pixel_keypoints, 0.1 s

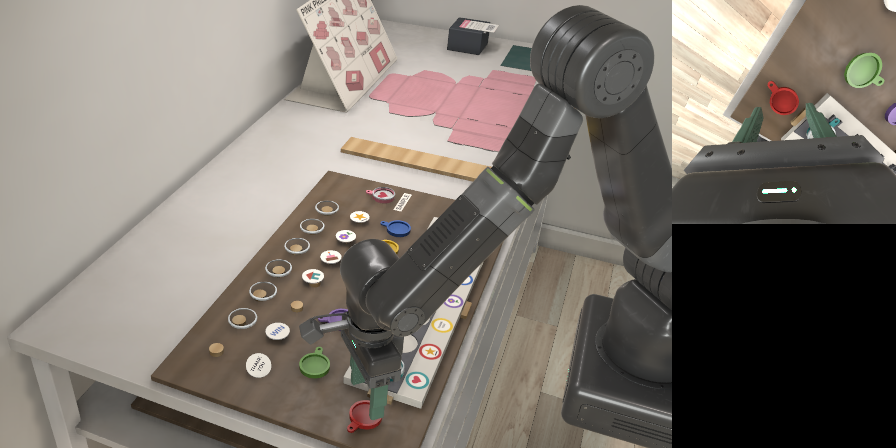R 46 251 1090, -2 82 57, -35 -54 77, 62. Base. Camera 886, 2 -83 -56

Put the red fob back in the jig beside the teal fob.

R533673509 B500500500
